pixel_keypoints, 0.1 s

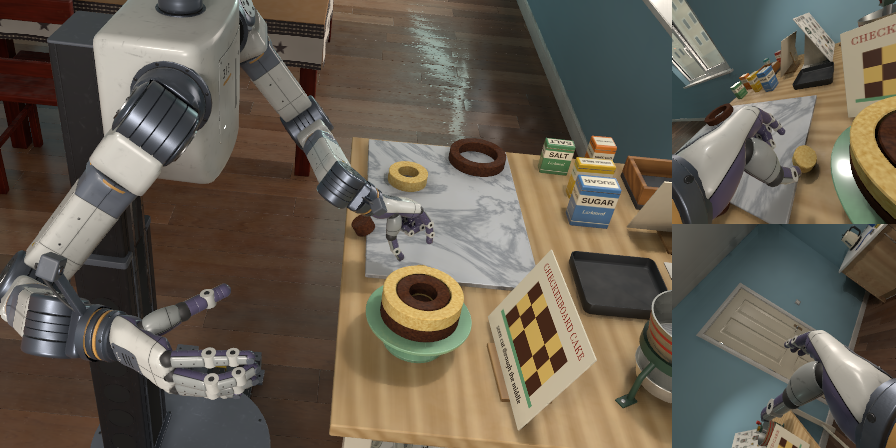R -116 114 833, 94 -28 21, 34 57 -75, 96, tips 15 -12 123, 21 106 124, 4 106 125, -13 107 122, -28 104 102. L 161 46 1522, 29 84 46, -85 45 -28, 38, tips 15 -11 125, 15 -84 126, 6 -44 74, -10 -41 66, -22 -39 60. Base. Camera 1874, 8 -80 -60

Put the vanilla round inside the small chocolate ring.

R291700500 L561463506565545508586528506t500501500i500500499m500500501r500500501l500501500 B500500500
